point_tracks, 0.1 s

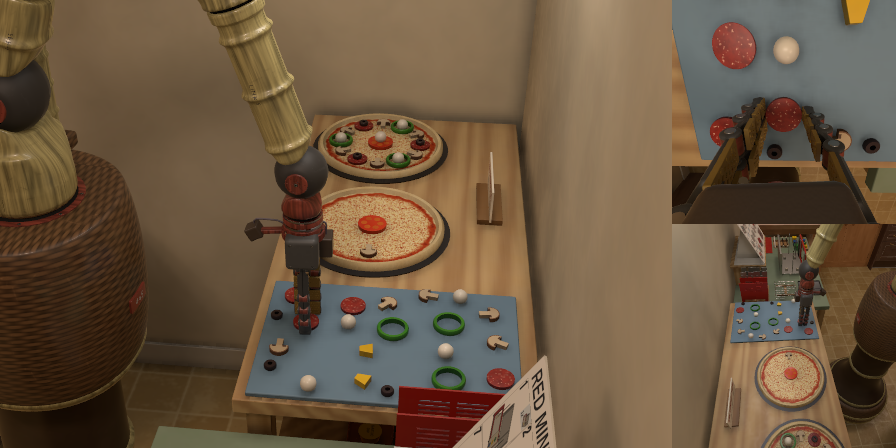R -50 151 1587, 1 83 55, -6 55 -83, 42. Base. Camera 1042, 0 -83 -56
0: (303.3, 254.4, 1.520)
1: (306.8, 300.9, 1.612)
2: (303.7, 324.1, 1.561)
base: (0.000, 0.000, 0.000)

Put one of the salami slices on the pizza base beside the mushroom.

0: (302.8, 249.9, 1.515)
1: (306.4, 296.8, 1.607)
2: (303.3, 319.9, 1.555)
